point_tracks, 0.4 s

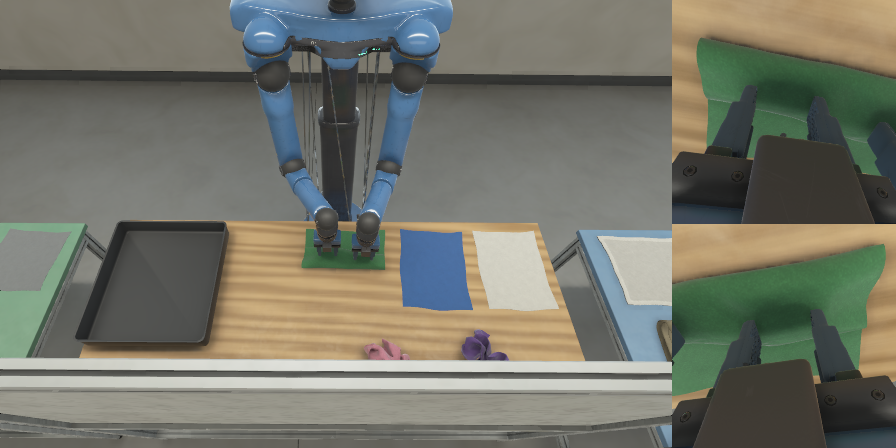R -31 103 1381, 0 53 85, -100 -1 0, 50. L 103 119 1372, -1 54 84, -100 -1 -1, 50. Base. Camera 1278, 1 -54 -84
0: (326.3, 234.2, 1.279)
1: (336.0, 250.5, 1.381)
2: (317.5, 250.2, 1.381)
10: (365.0, 238.6, 1.271)
11: (353.0, 254.5, 1.372)
12: (371.7, 254.7, 1.372)
base: (0.000, 0.000, 0.000)

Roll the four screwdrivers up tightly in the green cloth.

0: (326.1, 241.2, 1.271)
1: (335.9, 257.1, 1.372)
2: (317.3, 256.9, 1.372)
10: (365.1, 245.4, 1.262)
11: (353.1, 261.0, 1.363)
12: (372.0, 261.2, 1.364)
